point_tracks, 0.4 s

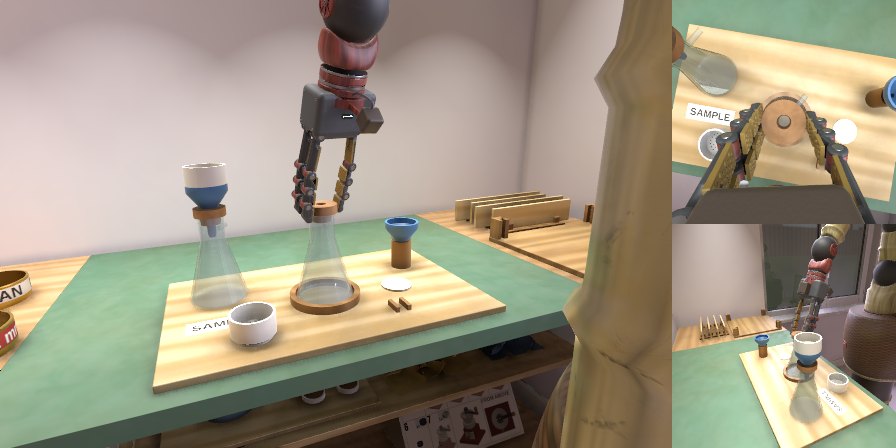R -22 -35 615, -16 82 55, 85 -17 50, 50. Camera 310, -3 -96 -26
0: (333.1, 129.2, 0.550)
1: (301.7, 204.1, 0.598)
2: (339.6, 198.0, 0.633)

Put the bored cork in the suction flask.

0: (333.1, 141.1, 0.554)
1: (305.6, 213.8, 0.606)
2: (336.4, 208.4, 0.634)
